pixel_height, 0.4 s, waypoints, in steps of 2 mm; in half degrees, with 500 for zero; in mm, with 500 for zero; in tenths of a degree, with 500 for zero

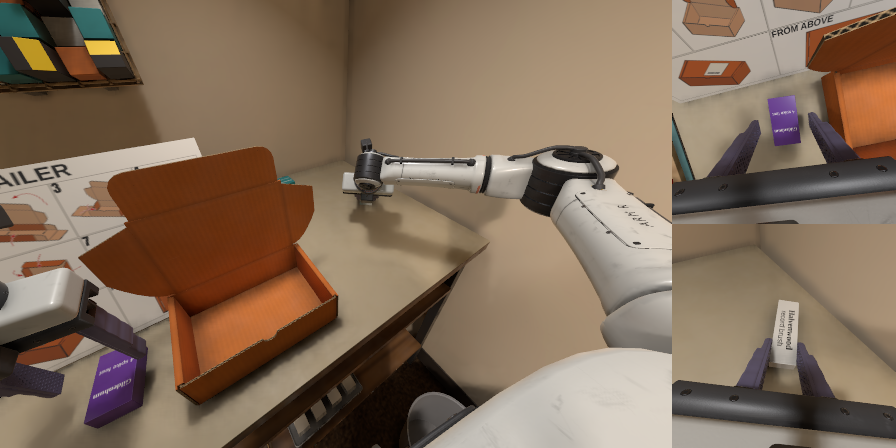R 98 377 624, 11 68 73, 99 -1 -14, 39. L -318 331 118, -8 99 15, 87 0 49, 78. Base. Camera 1219, 0 62 79, 100 0 0

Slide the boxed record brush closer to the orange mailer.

R375205421500461500461 L095364444500500500500 B500500500
